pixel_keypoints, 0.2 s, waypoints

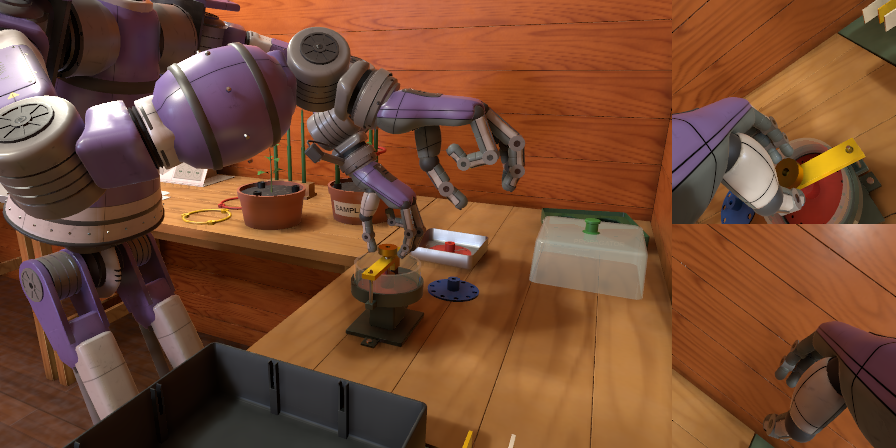R 161 -40 561, 45 88 14, 84 -37 -39, 40, tips 15 20 124, 24 74 125, 6 74 125, -10 40 66. L 87 37 845, 0 96 29, -91 -12 39, 38, tips 16 -20 125, 24 -73 125, 6 -73 125, -10 -40 66. Base. Camera 434, -1 -95 -30

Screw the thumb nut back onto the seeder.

R598296500617462501672426498t500500500r500500500 L553427499536534485566533515t499496500i500502500m500503500r500500500 B500500500
